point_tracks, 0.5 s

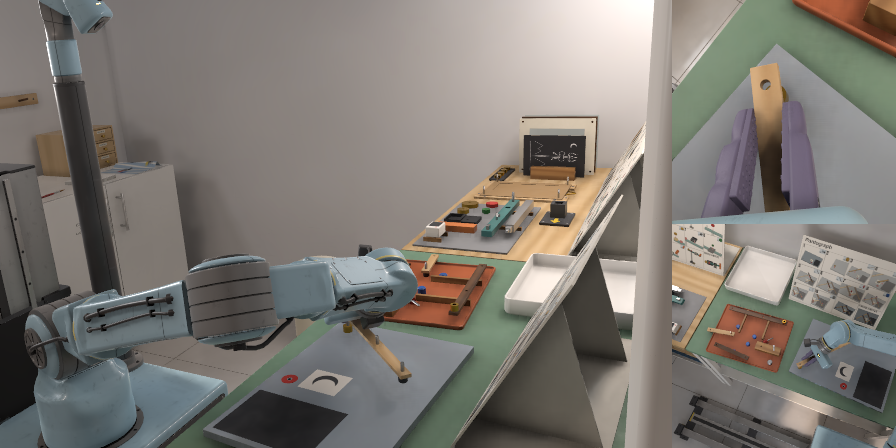R 37 167 1193, -22 41 89, 94 -15 30, 17. Base. Camera 559, -7 -96 -28
0: (372.8, 293.3, 1.087)
1: (346.0, 315.6, 1.188)
2: (364.6, 311.8, 1.199)
base: (0.000, 0.000, 0.000)

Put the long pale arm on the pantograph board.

0: (372.8, 295.1, 1.088)
1: (348.0, 317.0, 1.189)
2: (363.0, 313.9, 1.198)
